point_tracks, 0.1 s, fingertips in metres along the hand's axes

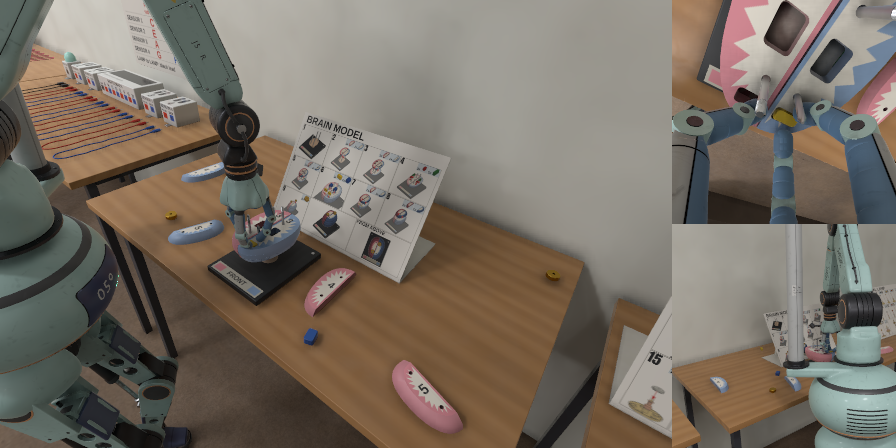R -181 28 778, -1 83 56, 80 35 -49, 24, tips 0 -24 146, 15 9 147, -16 8 147. Base. Camera 598, 4 -81 -58
0: (242.8, 186.4, 0.711)
1: (243.1, 232.6, 0.789)
2: (257.1, 240.0, 0.767)
3 thumb: (0.000, -0.024, 0.146)
4 index: (0.015, 0.009, 0.147)
5 middle: (-0.016, 0.008, 0.147)
base: (0.000, 0.000, 0.000)

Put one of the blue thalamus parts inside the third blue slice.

0: (242.8, 186.3, 0.711)
1: (242.4, 232.2, 0.790)
2: (257.9, 240.4, 0.766)
3 thumb: (0.000, -0.026, 0.146)
4 index: (0.017, 0.010, 0.147)
5 middle: (-0.018, 0.010, 0.148)
